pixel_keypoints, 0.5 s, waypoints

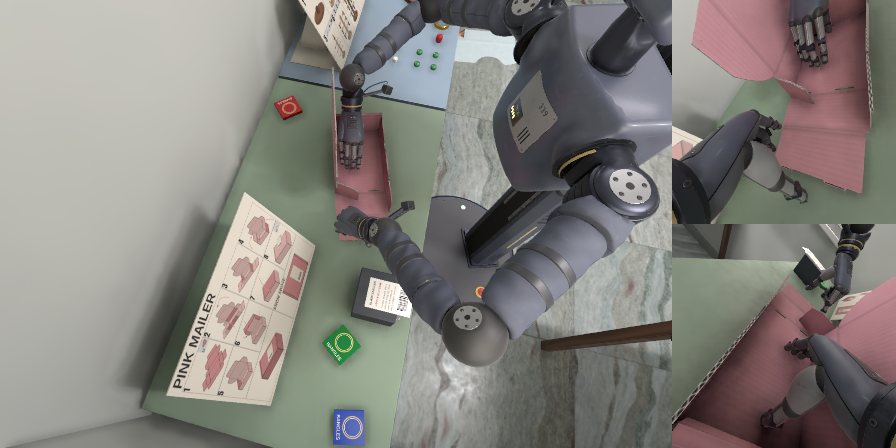R 60 -234 1137, -2 41 91, 4 91 -41, 96, tips 16 -13 122, 22 106 124, 3 108 125, -13 107 122, -28 104 103. L 50 15 1013, -1 38 92, 67 69 -28, 71, tips 15 12 123, 15 -104 124, 6 -43 74, -10 -40 66, -21 -39 59. Base. Camera 973, 1 -39 -92

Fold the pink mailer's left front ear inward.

R521356514518371510520412517t499506501i500500500m502481503r500500500l500501499 L531451530539494528516465525t500500500i500499500m500500499r500500500l500500500 B500500500
